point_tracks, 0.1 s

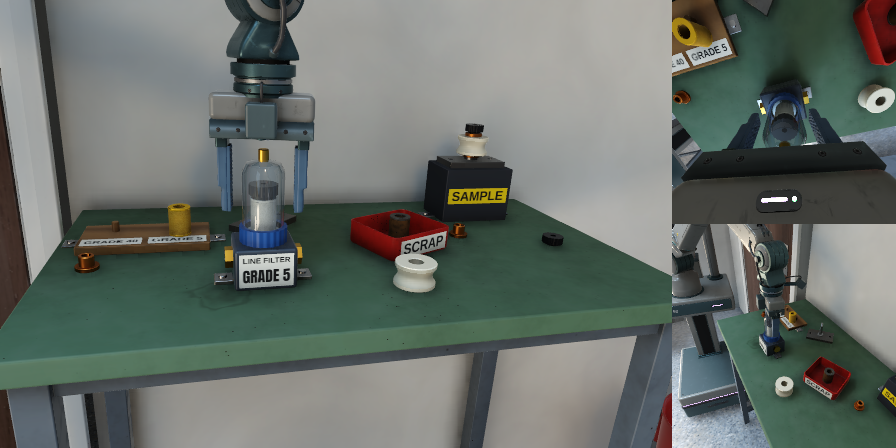R -84 -28 601, -5 95 31, 100 2 9, 70. Camera 266, 5 -95 -32
0: (262.4, 92.3, 0.564)
1: (222.5, 198.1, 0.597)
2: (301.2, 199.9, 0.605)

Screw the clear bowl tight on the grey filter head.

0: (262.3, 91.8, 0.564)
1: (222.5, 197.6, 0.597)
2: (301.2, 199.5, 0.605)
